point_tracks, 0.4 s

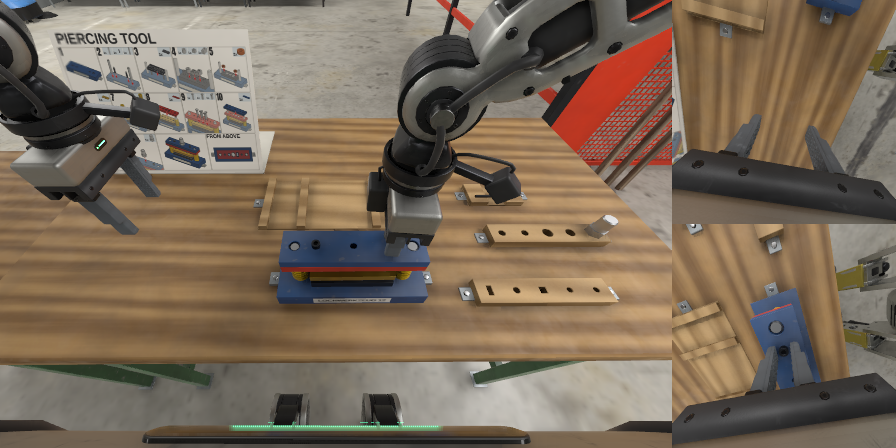R 82 24 359, 0 61 79, -8 79 -61, 19. L -290 -24 364, 0 62 79, 0 79 -62, 62. Base. Head 0 52. Camera 1285, 0 -62 -79
0: (411.5, 176.3, 0.264)
1: (390.8, 228.7, 0.371)
2: (392.2, 251.1, 0.347)
10: (68.0, 132.6, 0.270)
11: (122.6, 228.8, 0.339)
12: (150.1, 186.9, 0.390)
base: (0.000, 0.000, 0.000)
head: (0.001, 0.908)

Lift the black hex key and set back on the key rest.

0: (417.8, 162.2, 0.254)
1: (393.9, 221.4, 0.360)
2: (397.7, 243.8, 0.336)
10: (68.3, 132.4, 0.270)
11: (122.8, 228.6, 0.339)
12: (150.3, 186.8, 0.390)
